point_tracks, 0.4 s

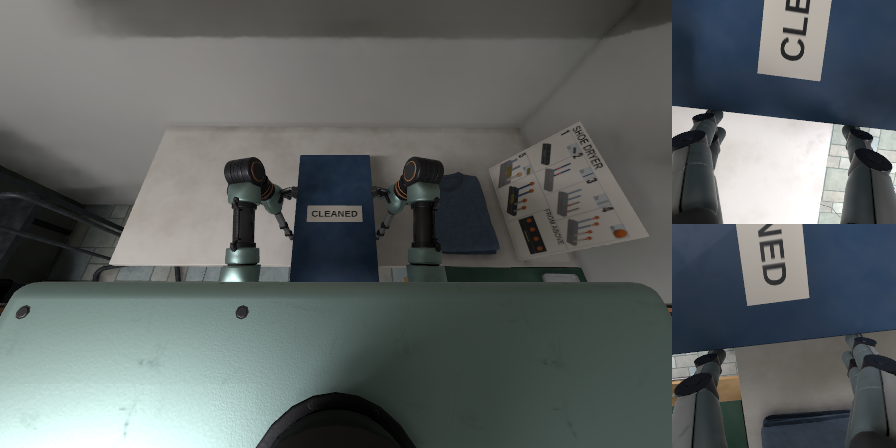R 139 -30 739, -28 39 88, 7 -90 42, 126, tips 0 -75 145, 12 74 146, -12 74 147. L -148 -29 740, 29 39 87, 7 90 -43, 126, tips 0 75 146, 12 -74 147, -12 -74 146. Base. Head 0 66. Camera 819, 0 -41 -91
0: (396.4, 195.8, 0.633)
1: (377.5, 234.3, 0.708)
2: (377.0, 195.0, 0.770)
3: (0.000, -0.075, 0.145)
4: (0.012, 0.074, 0.146)
5: (-0.012, 0.074, 0.147)
10: (270.5, 196.1, 0.635)
11: (289.6, 234.7, 0.709)
12: (290.5, 195.5, 0.771)
13: (0.000, 0.075, 0.146)
14: (0.012, -0.074, 0.147)
15: (-0.012, -0.074, 0.146)
base: (0.000, 0.000, 0.000)
head: (0.000, 1.149)

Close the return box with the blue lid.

0: (395.3, 195.9, 0.634)
1: (376.1, 234.2, 0.708)
2: (376.1, 195.0, 0.770)
3: (0.000, -0.074, 0.146)
4: (0.012, 0.072, 0.147)
5: (-0.012, 0.074, 0.146)
10: (271.5, 196.1, 0.636)
11: (291.1, 234.4, 0.709)
12: (291.4, 195.3, 0.772)
13: (0.000, 0.073, 0.146)
14: (0.012, -0.072, 0.147)
base: (-0.011, -0.009, -0.048)
